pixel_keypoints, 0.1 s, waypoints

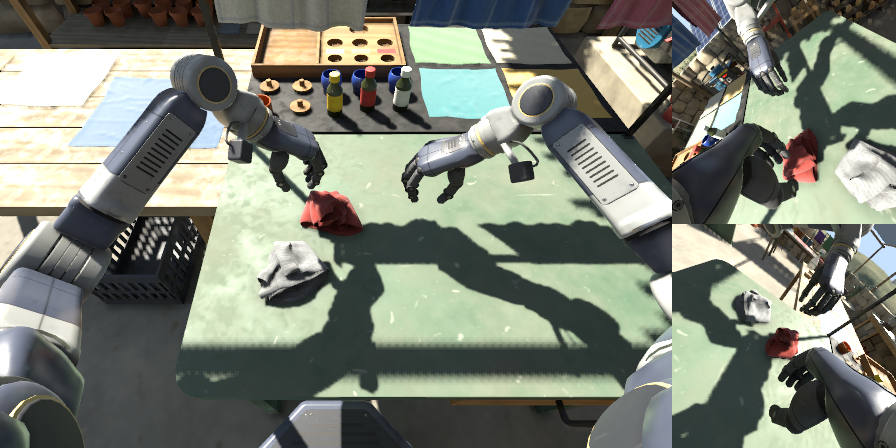R 178 -53 639, 0 57 82, -99 -14 10, 35, tips 15 22 124, 21 72 125, 4 72 125, -13 72 121, -28 74 109. L -70 -75 616, -5 59 81, -96 20 -20, 30, tips 15 -24 124, 21 -69 125, 4 -70 125, -13 -69 122, -27 -72 109. Base. Head 0 55. Camera 1400, 0 -57 -82

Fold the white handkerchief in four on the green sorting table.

R608387500607460500576454501t500499500i500500500m501501500r499500500l500500500 L429359493424442494451434495t500501500m500500500r500500500l500500500 B499500500 E497497
